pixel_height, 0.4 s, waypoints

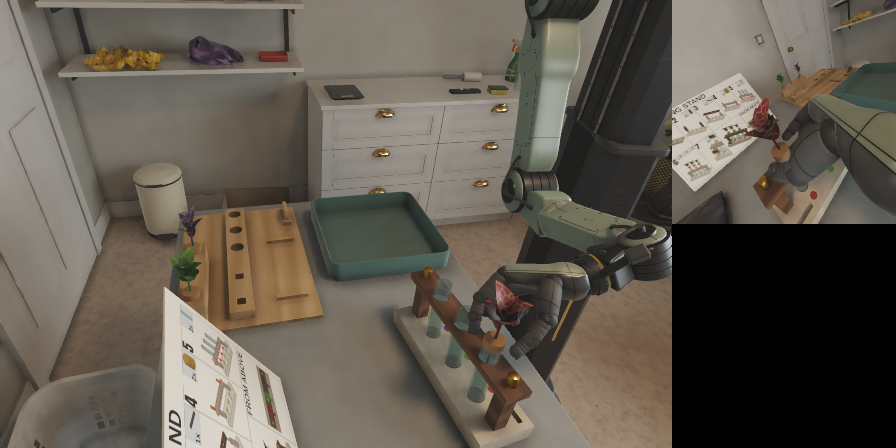R 263 496 444, -54 55 -63, -75 1 66, 29, tips 20 23 149, 19 90 150, 8 52 87, -13 49 78. Base. Camera 671, 2 56 83, 100 -3 0

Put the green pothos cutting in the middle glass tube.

R502326179500500500501t500500500i500499499m500500503r500500502 B500500500
